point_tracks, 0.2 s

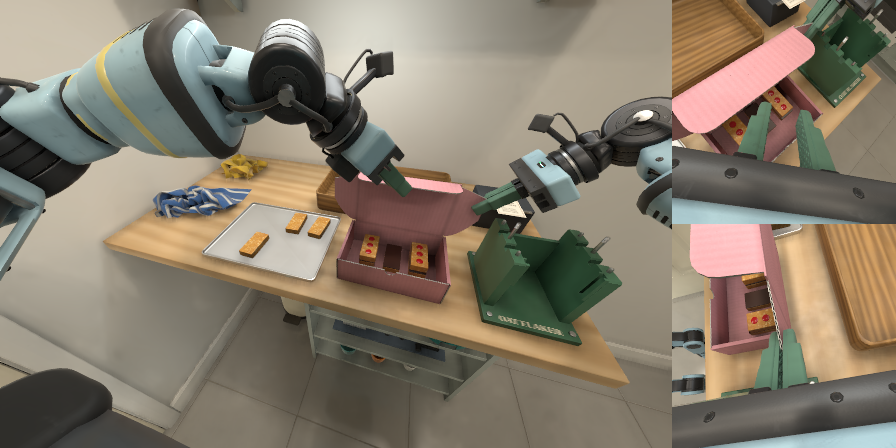R 279 -34 435, -67 44 60, 28 -60 75, 1. L 94 -65 351, 67 39 63, 36 57 -74, 27. Base. Head 17 39. Camera 402, 0 -77 -63
0: (557.0, 170.0, 0.363)
1: (479.9, 208.8, 0.427)
2: (477.7, 202.8, 0.443)
10: (346.3, 131.8, 0.275)
11: (403.8, 188.4, 0.334)
12: (386.9, 175.3, 0.369)
base: (0.000, 0.000, 0.000)
head: (0.294, 0.686)

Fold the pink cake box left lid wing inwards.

0: (557.2, 170.0, 0.363)
1: (479.8, 208.5, 0.427)
2: (477.8, 202.9, 0.442)
10: (311.5, 108.1, 0.297)
11: (373.0, 169.9, 0.342)
12: (362.6, 157.3, 0.383)
